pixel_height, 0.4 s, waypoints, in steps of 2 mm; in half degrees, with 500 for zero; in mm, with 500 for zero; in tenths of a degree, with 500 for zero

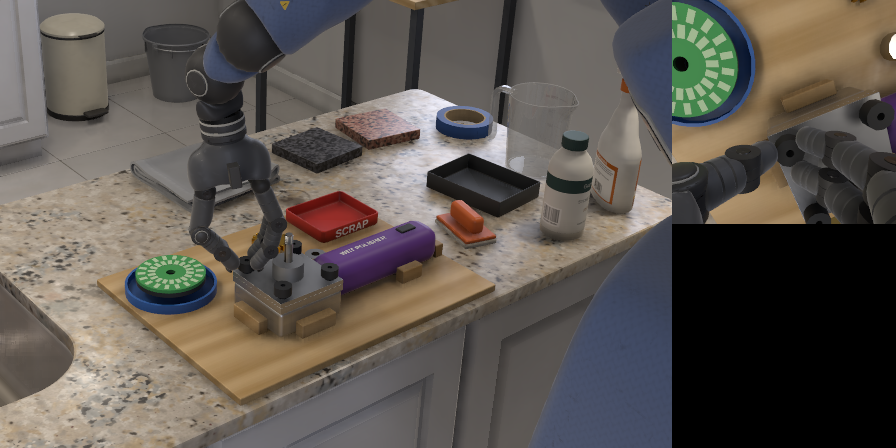R -97 772 1348, 14 99 -2, 95 -13 27, 12, tips 0 -17 177, 15 19 179, -15 17 178. Base. Camera 1784, 2 47 88, 100 -4 0

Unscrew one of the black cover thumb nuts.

R242254506488409502488t500503498i500490497m500496498 B500500500
